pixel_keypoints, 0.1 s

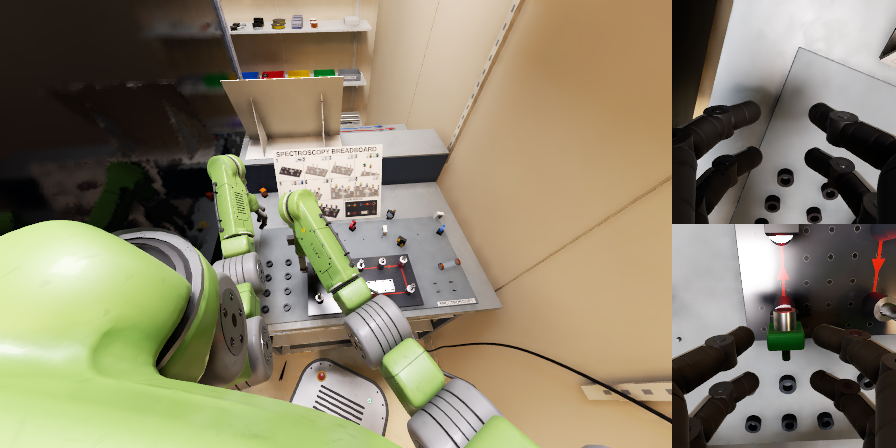R -81 116 727, 3 62 79, 8 78 -62, 39, tips 18 -27 147, 18 28 147, -18 27 147, -18 -27 147. L -303 4 819, 0 61 79, 91 -33 26, 32, tips 18 24 147, 18 -24 147, -18 -23 147, -18 24 147. Base. Camera 764, 0 -61 -80

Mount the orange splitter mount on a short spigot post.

R470521500474542496474562504t500500500i500500500m500501500r500500500 L406466502426495505409503502t500501500i500500500m500500500r500499499 B500500500
